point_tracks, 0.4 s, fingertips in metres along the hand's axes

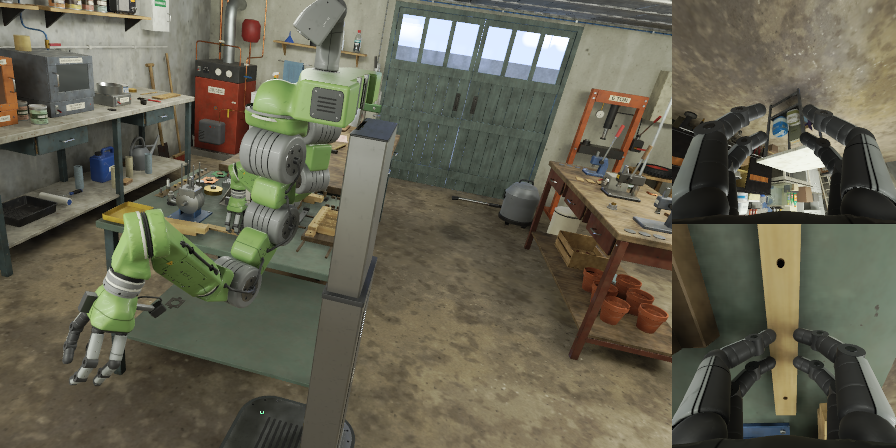R -415 23 1872, -15 91 39, -22 36 -91, 18, tips 18 -16 144, 18 18 145, -18 18 145, -18 -18 145. L -424 240 759, -46 89 9, 61 38 -70, 40, tips 19 28 146, 18 -28 146, -18 -28 146, -18 28 146. Base. Camera 833, 14 -91 -39
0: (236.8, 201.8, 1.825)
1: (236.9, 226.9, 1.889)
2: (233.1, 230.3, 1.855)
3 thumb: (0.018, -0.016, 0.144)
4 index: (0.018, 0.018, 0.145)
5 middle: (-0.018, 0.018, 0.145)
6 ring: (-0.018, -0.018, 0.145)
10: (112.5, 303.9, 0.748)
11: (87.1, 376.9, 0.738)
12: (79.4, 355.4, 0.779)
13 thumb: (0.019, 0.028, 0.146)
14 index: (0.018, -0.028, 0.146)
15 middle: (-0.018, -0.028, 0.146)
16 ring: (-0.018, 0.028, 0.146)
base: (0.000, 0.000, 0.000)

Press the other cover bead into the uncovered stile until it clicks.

0: (247.2, 189.3, 1.797)
1: (246.4, 215.8, 1.855)
2: (243.9, 217.7, 1.834)
3 thumb: (0.018, 0.015, 0.126)
4 index: (0.018, -0.027, 0.113)
5 middle: (-0.018, -0.028, 0.113)
6 ring: (-0.018, 0.028, 0.112)
10: (112.7, 303.4, 0.748)
11: (87.2, 376.3, 0.738)
12: (79.5, 354.9, 0.780)
14 index: (0.018, -0.027, 0.147)
15 middle: (-0.018, -0.027, 0.147)
